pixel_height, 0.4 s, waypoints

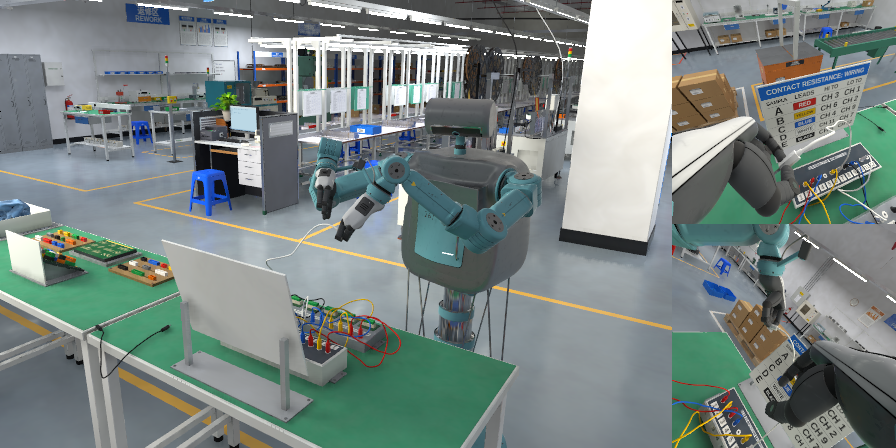R -25 414 1491, 0 97 -22, -21 -22 -95, 15, tips 15 26 125, 15 68 125, 7 43 74. L 23 426 1315, -29 81 51, 52 -31 79, 1, tips 19 -35 106, 19 -56 107, 6 -45 62. Base. Camera 832, 0 28 96, 100 -1 0

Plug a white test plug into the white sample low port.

R332204467487497469500t500500500i500500500m500500500 L343236406500500500499t502485493i504517487m500500500 B500500500
